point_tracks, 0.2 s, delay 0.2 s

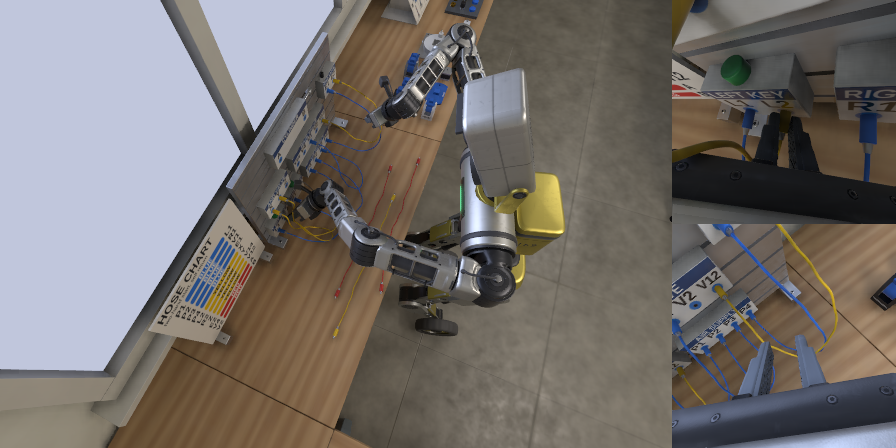R 122 -360 1137, -35 -13 93, 78 -59 21, 27. L -162 -23 1203, -71 39 58, 36 -50 78, 12. Base. Camera 1155, -6 -41 -91
0: (389.1, 109.3, 1.026)
1: (366.0, 119.5, 1.133)
2: (376.5, 112.3, 1.142)
10: (312.1, 202.1, 1.133)
11: (291.4, 214.5, 1.215)
12: (287.2, 218.8, 1.190)
base: (0.000, 0.000, 0.000)

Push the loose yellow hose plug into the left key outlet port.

0: (389.0, 109.3, 1.026)
1: (366.0, 119.4, 1.133)
2: (376.5, 112.2, 1.143)
10: (312.8, 203.0, 1.133)
11: (292.7, 213.9, 1.220)
12: (286.6, 220.3, 1.184)
